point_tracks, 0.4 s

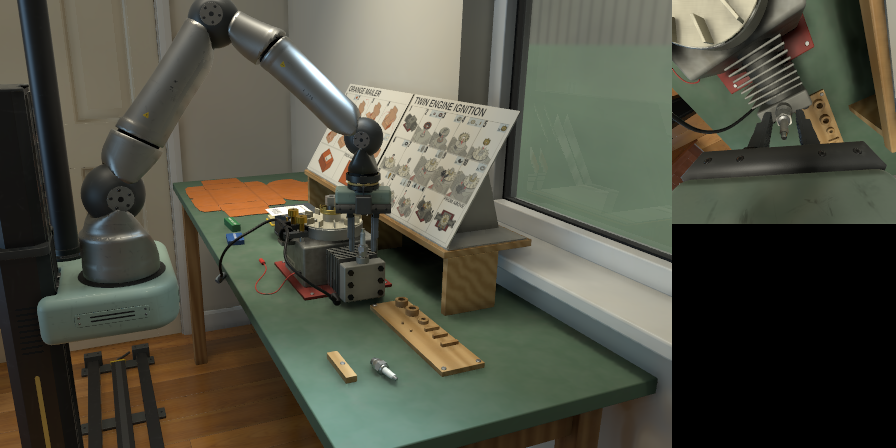R 55 43 1265, 1 96 29, 100 0 -2, 33. Base. Camera 539, 0 -96 -29
0: (362.2, 187.3, 1.231)
1: (348.9, 243.8, 1.266)
2: (374.7, 243.9, 1.265)
base: (0.000, 0.000, 0.000)

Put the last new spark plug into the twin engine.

0: (363.5, 180.9, 1.191)
1: (349.4, 238.7, 1.230)
2: (375.8, 238.5, 1.231)
